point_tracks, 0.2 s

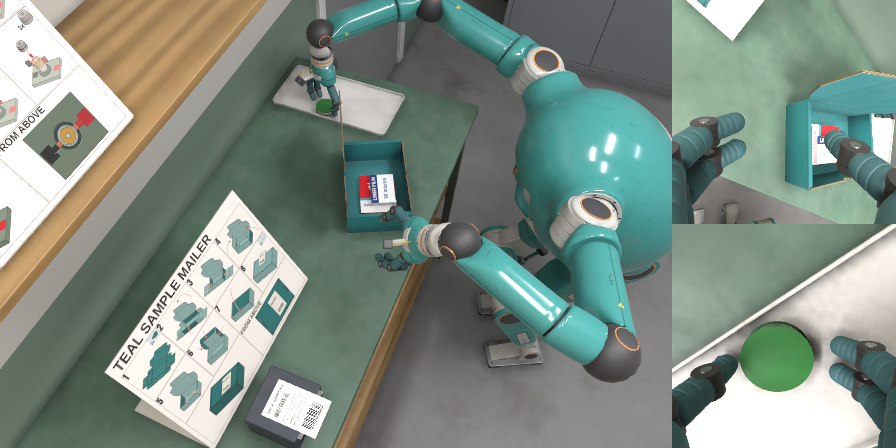R -31 -345 1671, 4 57 82, -58 -65 48, 71, tips 0 -45 145, 12 43 146, -12 43 147. L 101 31 1222, -48 0 88, -3 -100 -1, 61, tips 0 40 146, 12 -38 146, -12 -37 146. Base. Camera 1199, -4 -57 -82
0: (321.8, 68.6, 1.572)
1: (333.4, 110.8, 1.648)
2: (315.1, 93.1, 1.693)
3: (0.000, -0.045, 0.145)
4: (0.012, 0.043, 0.146)
5: (-0.012, 0.043, 0.147)
10: (418.6, 239.2, 1.117)
11: (383.2, 218.4, 1.221)
12: (384.1, 257.1, 1.222)
13: (0.000, 0.040, 0.146)
14: (0.012, -0.038, 0.146)
15: (-0.012, -0.037, 0.146)
base: (0.000, 0.000, 0.000)

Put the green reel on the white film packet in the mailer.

0: (322.0, 70.6, 1.578)
1: (332.6, 111.8, 1.656)
2: (316.0, 95.6, 1.696)
3: (0.000, -0.044, 0.145)
4: (0.012, 0.042, 0.146)
5: (-0.012, 0.042, 0.147)
10: (418.6, 239.2, 1.117)
11: (383.1, 218.4, 1.221)
12: (384.1, 257.1, 1.222)
15: (-0.012, -0.038, 0.146)
